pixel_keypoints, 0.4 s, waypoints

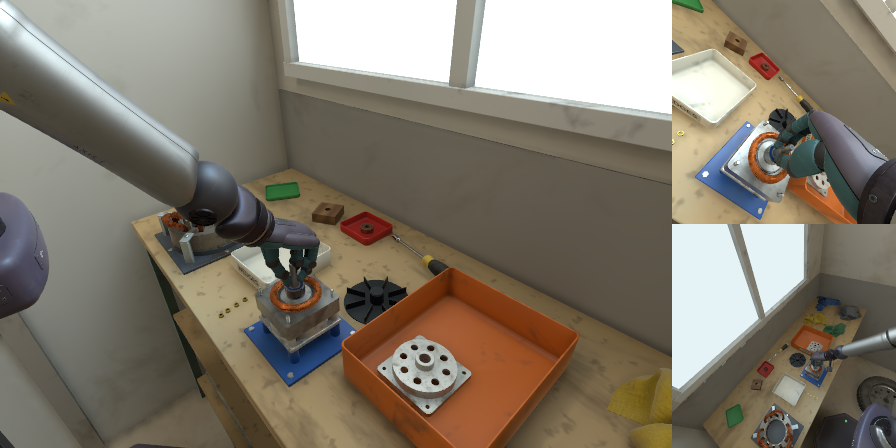R -74 87 636, 7 85 52, 70 -41 59, 4, tips 14 38 124, 24 56 126, 5 58 125, -10 43 56, -22 42 51. Base. Camera 1360, -5 -86 -51

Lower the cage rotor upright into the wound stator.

R446482498452579501460571496t503522491i496487494m500488494r500500500l500500500
